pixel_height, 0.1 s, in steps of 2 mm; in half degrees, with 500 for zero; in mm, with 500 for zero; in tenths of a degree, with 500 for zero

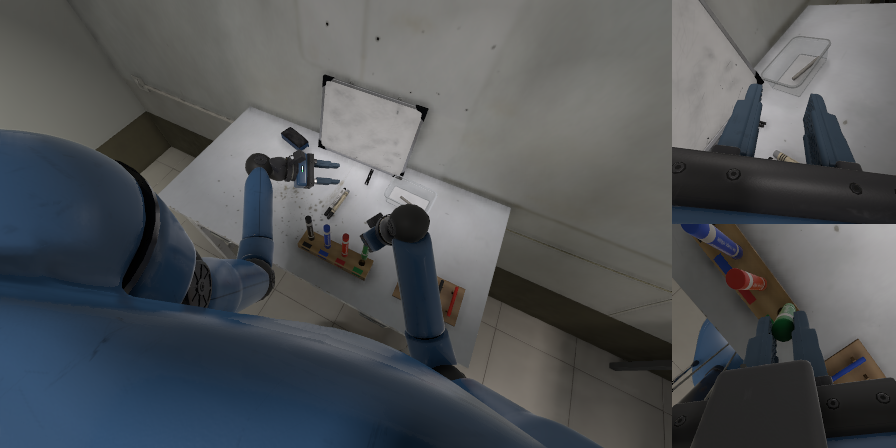R 92 660 323, -21 93 31, 83 0 56, 19. L -4 651 538, 93 32 16, 0 44 -90, 39. Base. Camera 1603, 0 87 49, 100 0 0

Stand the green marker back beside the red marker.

R367242468500500500481 L334173476500500500500 B500500500
